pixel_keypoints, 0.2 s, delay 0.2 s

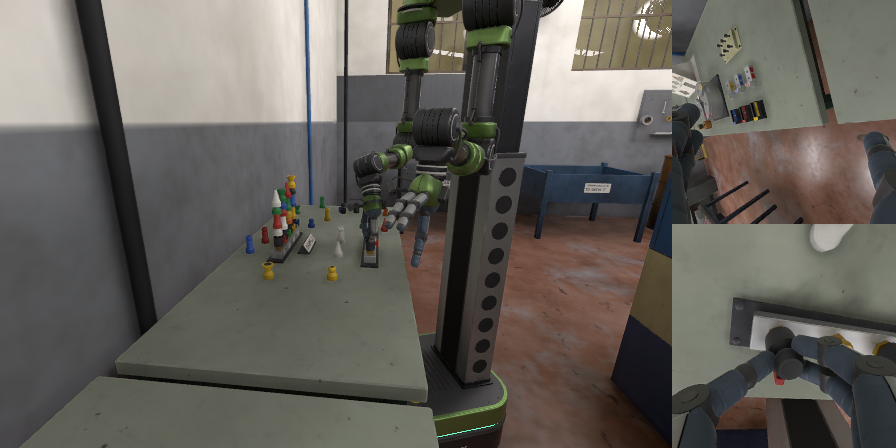R 114 44 1127, -1 89 45, -17 -44 88, 13, tips 0 -14 143, 12 15 145, -12 16 145. L 133 35 632, -41 84 -36, 40 52 75, 126, tips 0 75 145, 12 -74 147, -12 -74 147. Base. Camera 462, 0 -96 -29

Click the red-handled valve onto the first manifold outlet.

R535468501533518506532515496t500520491i500481493m500482494 L588451498577553498558498497 B500500500
